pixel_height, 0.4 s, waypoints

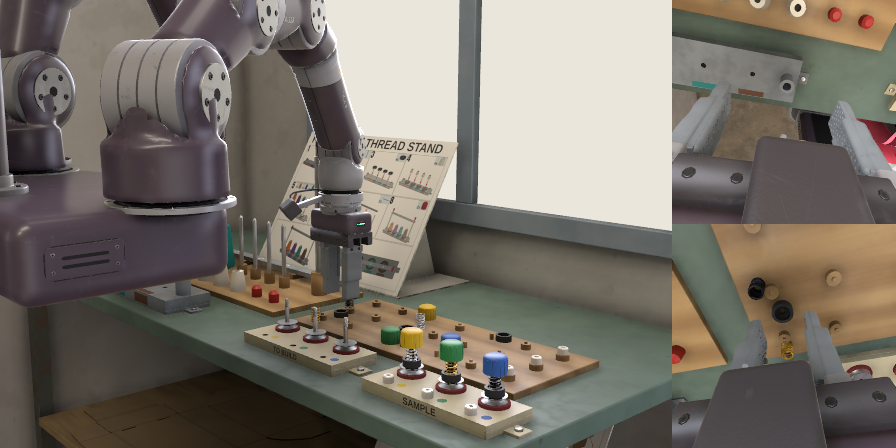R 6 328 1312, -1 100 -1, 63 -1 -78, 38. L -232 195 1447, 0 100 0, 64 0 -76, 94. Base. Camera 385, 0 17 99, 100 1 0

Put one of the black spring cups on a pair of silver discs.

R340306025501497500500 L199192190500500500500 B500500500
